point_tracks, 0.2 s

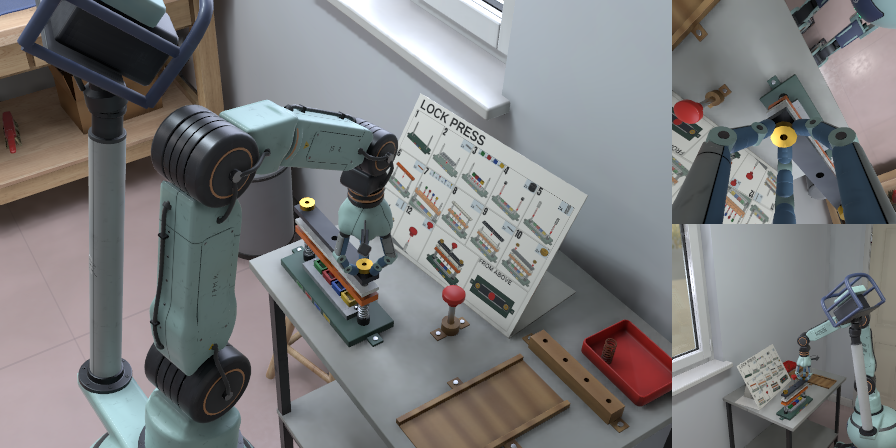R 50 70 1489, 1 76 65, -84 -35 41, 22, tips 0 -19 146, 17 10 146, -15 10 146. Base. Camera 1990, 0 -76 -65
0: (364.5, 210.3, 1.410)
1: (373.8, 267.4, 1.480)
2: (353.0, 258.4, 1.497)
3: (0.000, -0.019, 0.146)
4: (0.017, 0.010, 0.146)
5: (-0.015, 0.010, 0.146)
base: (0.000, 0.000, 0.000)

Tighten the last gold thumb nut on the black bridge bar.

0: (364.5, 210.3, 1.410)
1: (368.1, 267.4, 1.480)
2: (358.7, 258.5, 1.497)
3: (0.000, -0.001, 0.136)
4: (-0.007, -0.004, 0.131)
5: (0.006, -0.005, 0.131)
